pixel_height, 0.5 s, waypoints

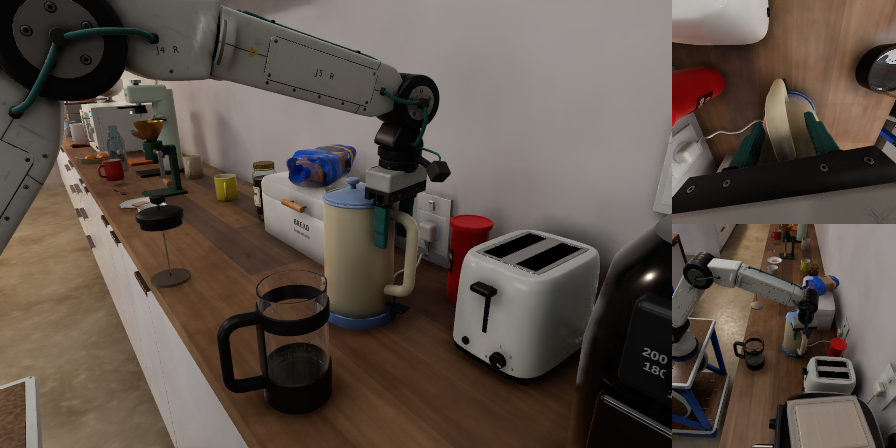R 90 262 670, -5 100 5, -67 0 -75, 56. Camera 436, -1 34 94, 100 2 0

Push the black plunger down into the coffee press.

R385179271500500500506
